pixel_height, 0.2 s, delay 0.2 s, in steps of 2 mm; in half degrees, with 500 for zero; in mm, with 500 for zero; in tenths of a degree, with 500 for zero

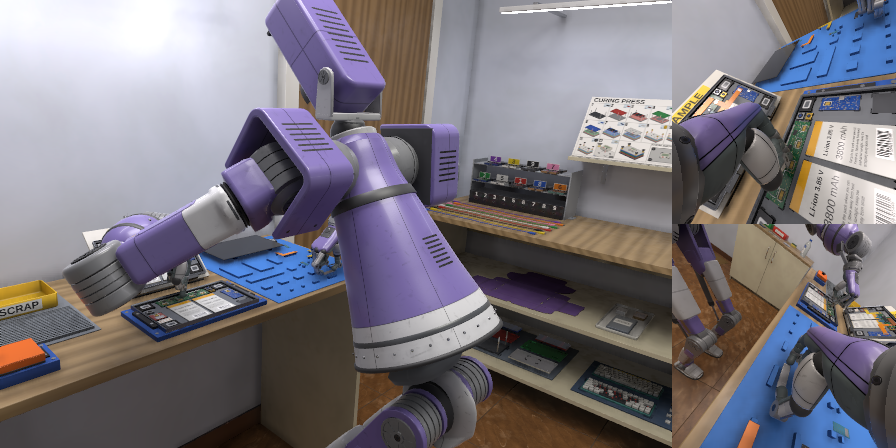R 2 507 1348, 3 100 -2, -67 0 -74, 23, tips 16 21 106, 17 73 107, 7 43 67, -10 41 60. L -351 488 1122, -1 100 2, 4 2 -100, 0, tips 21 -43 81, 18 -42 122, 7 -43 74, -10 -40 66. Base. Camera 1316, 1 25 97, 100 -5 0

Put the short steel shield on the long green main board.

R326269410500500500485t500502499i500497499m500500500r500500500 L181298406498500499500t501499500i499493502m500500500r500499500 B500500500
